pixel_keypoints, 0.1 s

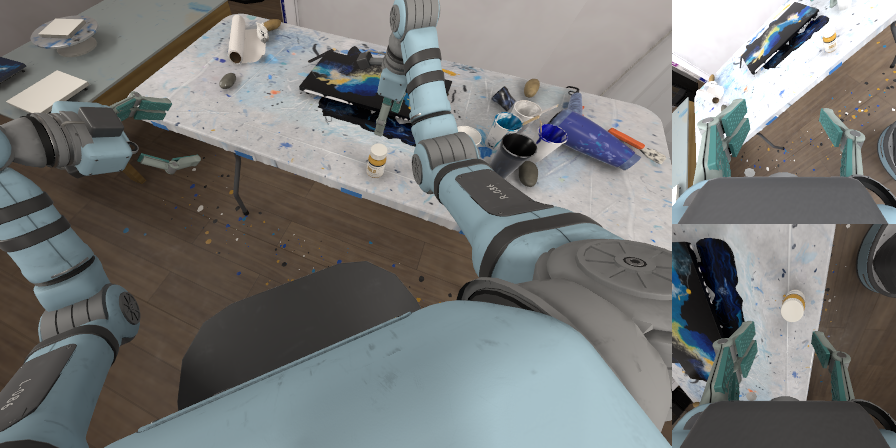R 120 -258 645, -2 32 95, -41 86 -30, 72. L -277 -154 464, 45 -32 84, 52 85 4, 90. Camera 644, 0 -48 -88

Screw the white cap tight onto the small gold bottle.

done
